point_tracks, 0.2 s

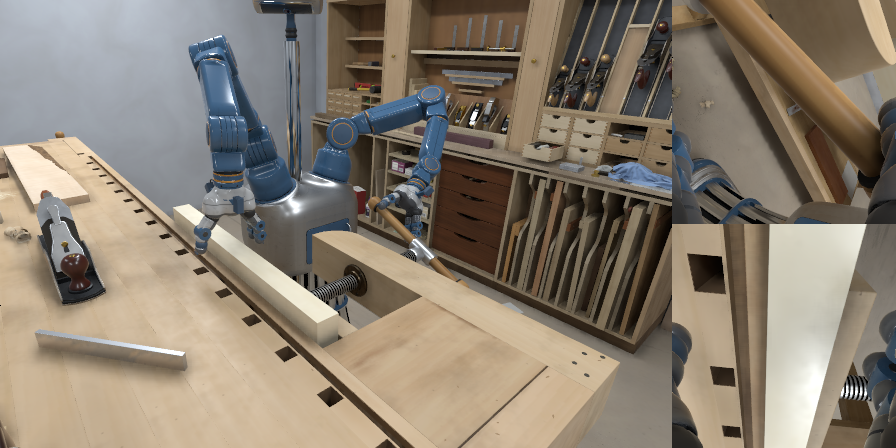R -224 30 879, -6 94 35, 76 -18 62, 104, tips 0 -65 117, 15 62 118, -15 61 119. L 177 -13 1189, -48 72 -50, -66 -68 -33, 114, tips 0 66 117, 15 -71 117, -15 -71 117. Camera 1360, 1 -92 -39
0: (227.6, 182.2, 0.837)
1: (201.2, 243.4, 0.841)
2: (255.0, 231.4, 0.918)
3: (0.000, -0.065, 0.117)
4: (0.015, 0.062, 0.118)
5: (-0.015, 0.061, 0.119)
10: (413.2, 190.1, 1.249)
11: (382.3, 202.2, 1.167)
12: (410.9, 234.1, 1.211)
13: (0.000, 0.066, 0.117)
14: (0.015, -0.071, 0.117)
15: (-0.015, -0.071, 0.117)

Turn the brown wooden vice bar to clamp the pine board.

0: (222.7, 171.5, 0.817)
1: (199.0, 233.5, 0.822)
2: (246.8, 224.0, 0.892)
3: (0.000, -0.055, 0.116)
4: (0.015, 0.051, 0.117)
5: (-0.015, 0.053, 0.117)
10: (421.6, 188.6, 1.248)
11: (391.7, 201.5, 1.168)
12: (419.7, 231.9, 1.208)
13: (0.000, 0.061, 0.120)
